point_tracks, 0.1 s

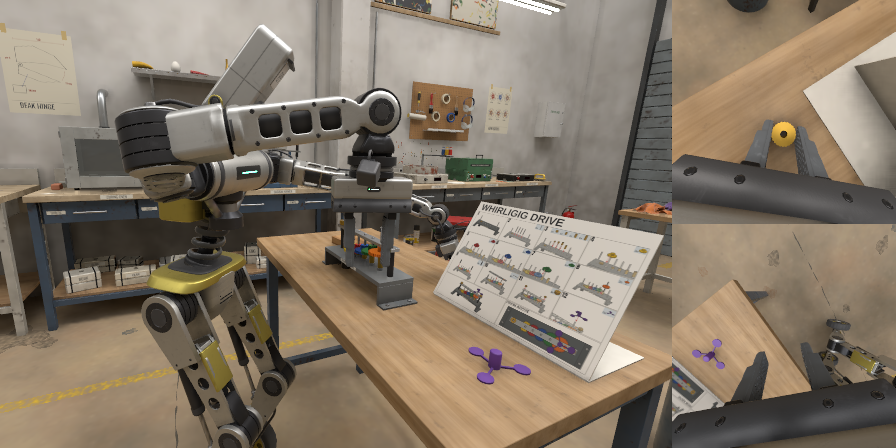R 48 51 519, -2 98 21, -100 0 -9, 43. L 404 163 1103, 38 92 6, -35 20 -92, 29. Base. Camera 407, 2 -98 -22
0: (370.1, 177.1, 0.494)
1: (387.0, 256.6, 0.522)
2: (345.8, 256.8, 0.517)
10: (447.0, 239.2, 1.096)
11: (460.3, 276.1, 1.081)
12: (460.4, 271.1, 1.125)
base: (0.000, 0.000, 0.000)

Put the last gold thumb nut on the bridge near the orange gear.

10: (447.2, 236.8, 1.095)
11: (460.6, 272.2, 1.092)
12: (460.6, 270.2, 1.111)
